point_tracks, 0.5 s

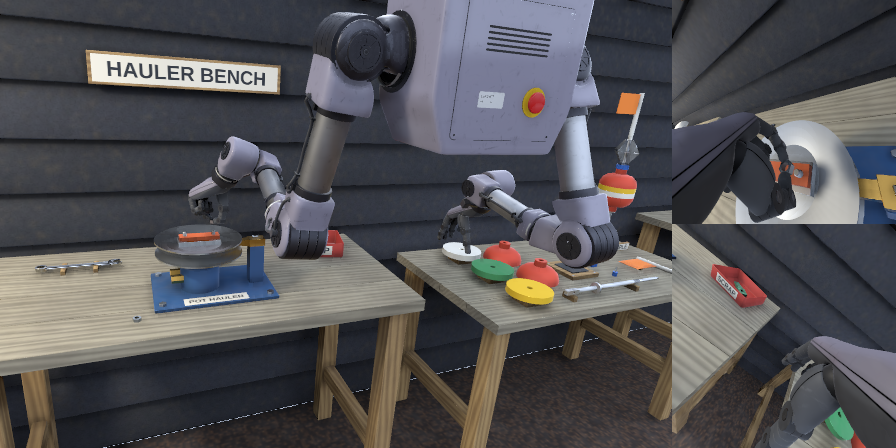R 343 53 1336, -7 95 31, -40 -31 86, 96, tips 15 -12 123, 26 105 124, 5 106 125, -16 106 122, -40 102 103. L -324 -1 1204, -7 95 30, 86 21 -46, 5, tips 15 -32 108, 22 -58 110, 5 -44 63, -12 -42 56, -28 -40 51. Base. Camera 580, 8 -95 -31
0: (460.3, 201.4, 1.299)
1: (466.7, 248.7, 1.286)
2: (441.8, 234.7, 1.386)
3: (0.015, -0.012, 0.123)
4: (0.026, 0.105, 0.124)
5: (0.005, 0.106, 0.125)
6: (-0.016, 0.106, 0.122)
7: (-0.040, 0.102, 0.103)
10: (209.9, 177.4, 1.168)
11: (213.9, 223.6, 1.198)
12: (206.9, 221.5, 1.210)
13: (0.015, -0.032, 0.108)
14: (0.022, -0.058, 0.110)
15: (0.005, -0.044, 0.063)
16: (-0.012, -0.042, 0.056)
17: (-0.028, -0.040, 0.051)
base: (0.000, 0.000, 0.000)

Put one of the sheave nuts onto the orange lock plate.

0: (460.1, 201.5, 1.298)
1: (466.4, 248.8, 1.285)
2: (441.6, 234.8, 1.385)
10: (210.2, 179.6, 1.170)
11: (213.6, 225.5, 1.202)
12: (207.9, 223.8, 1.212)
13: (0.016, -0.039, 0.105)
14: (0.021, -0.050, 0.105)
15: (0.005, -0.044, 0.062)
17: (-0.027, -0.040, 0.051)
